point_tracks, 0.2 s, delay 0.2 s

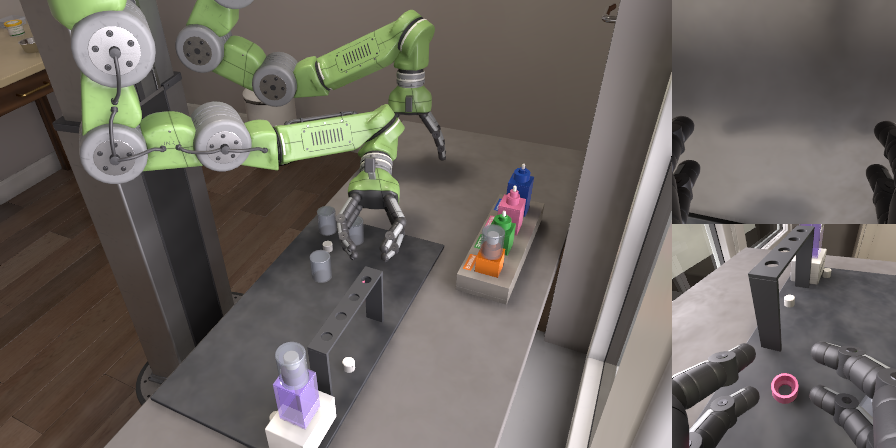R 57 43 980, -11 90 -42, -99 -4 16, 40, tips 19 -28 146, 18 28 147, -18 28 146, -18 -28 147. L 164 -164 1273, 4 89 45, 98 5 -17, 126, tips 18 74 147, 18 -74 147, -18 -74 147, -18 74 147. Base. Camera 1453, -6 -80 -59
0: (373.2, 187.2, 1.031)
1: (385.0, 248.6, 0.976)
2: (350.7, 247.0, 0.985)
3: (0.019, -0.028, 0.146)
4: (0.018, 0.028, 0.147)
5: (-0.018, 0.028, 0.146)
6: (-0.018, -0.028, 0.147)
10: (409.1, 97.1, 1.219)
11: (440.9, 150.9, 1.260)
12: (375.6, 149.3, 1.285)
13: (0.018, 0.074, 0.147)
14: (0.018, -0.074, 0.147)
15: (-0.018, -0.074, 0.147)
16: (-0.018, 0.074, 0.147)
base: (0.000, 0.000, 0.000)

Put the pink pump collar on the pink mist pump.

0: (366.7, 211.7, 1.033)
1: (384.3, 273.2, 0.978)
2: (349.8, 273.7, 0.984)
4: (0.018, 0.027, 0.147)
5: (-0.018, 0.027, 0.146)
6: (-0.018, -0.027, 0.147)
10: (409.2, 97.2, 1.218)
11: (441.0, 151.0, 1.260)
12: (375.6, 149.3, 1.285)
